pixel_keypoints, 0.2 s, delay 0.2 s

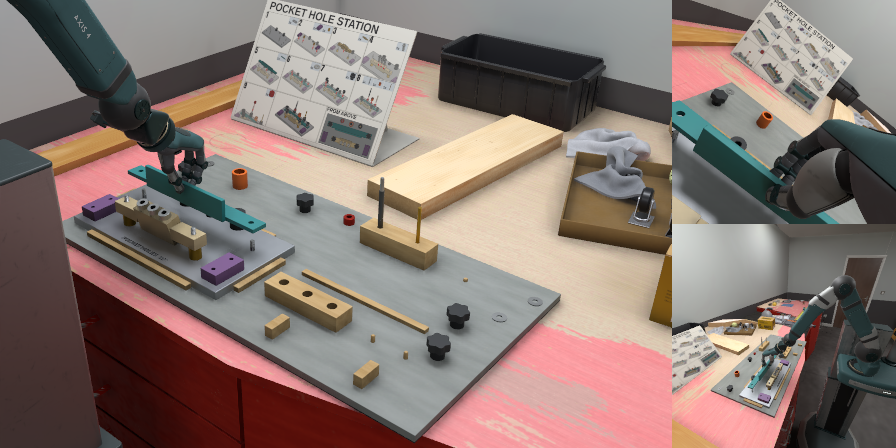R -268 -70 1433, -6 80 60, 65 -43 63, 3, tips 15 40 124, 24 57 125, 7 57 126. Base. Camera 779, 1 -87 -50

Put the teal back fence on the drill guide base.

R345351498345442500352436498t501517493i497492497m499489495 B508500501
